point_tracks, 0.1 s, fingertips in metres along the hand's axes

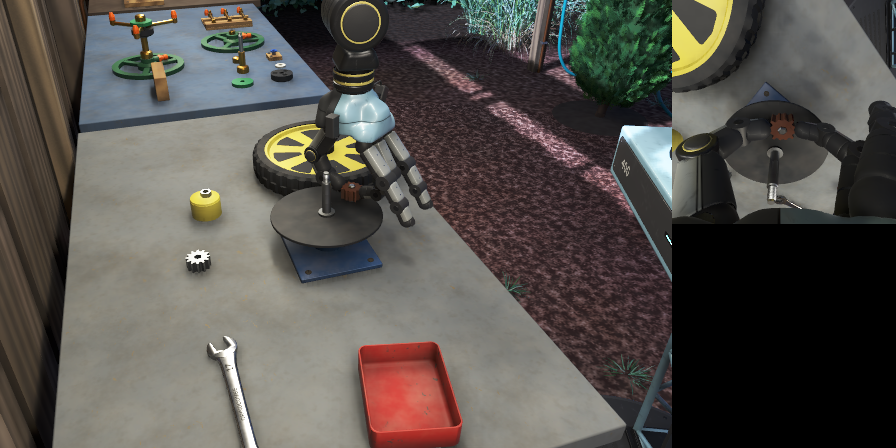R 27 -51 971, 1 84 54, 84 29 -47, 28, tips 0 -29 157, 30 113 166, 0 23 159, -30 113 166. Camera 563, 0 -84 -54
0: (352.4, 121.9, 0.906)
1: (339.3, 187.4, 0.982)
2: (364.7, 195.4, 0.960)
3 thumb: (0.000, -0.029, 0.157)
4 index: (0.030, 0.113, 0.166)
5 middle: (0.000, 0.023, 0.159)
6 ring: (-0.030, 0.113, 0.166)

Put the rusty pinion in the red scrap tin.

0: (352.4, 115.5, 0.901)
1: (343.0, 183.1, 0.974)
2: (360.8, 188.6, 0.958)
3 thumb: (0.000, -0.012, 0.151)
4 index: (0.030, 0.105, 0.171)
5 middle: (0.000, -0.001, 0.146)
6 ring: (-0.030, 0.105, 0.171)
